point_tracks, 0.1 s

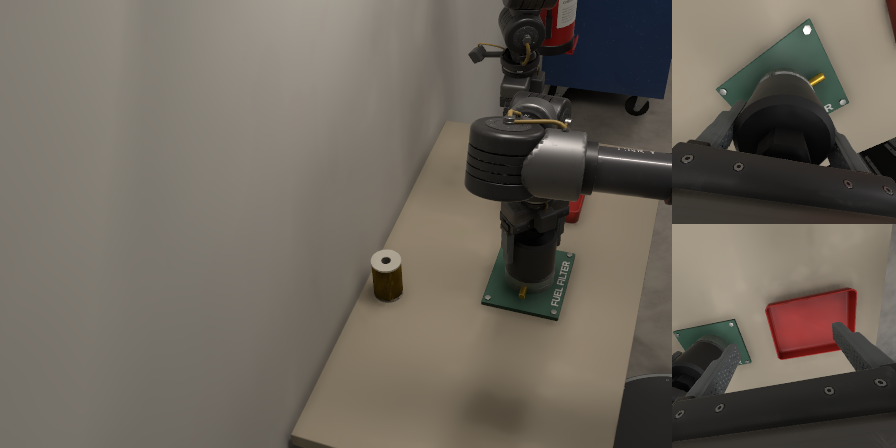R 347 -194 1622, 10 73 68, 34 -67 66, 110. L 354 42 1527, 10 73 67, 93 -32 21, 87. Camera 1187, -10 -73 -68
0: (518.3, 68.9, 1.540)
1: (508.5, 142.4, 1.579)
2: (522.1, 102.7, 1.665)
10: (534.6, 196.1, 1.446)
11: (556.4, 236.6, 1.538)
12: (504.7, 255.6, 1.516)

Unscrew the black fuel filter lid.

0: (517.9, 69.1, 1.540)
1: (508.2, 142.6, 1.578)
2: (521.8, 102.9, 1.665)
10: (534.4, 196.3, 1.447)
11: (553.7, 237.4, 1.538)
12: (507.1, 255.0, 1.517)
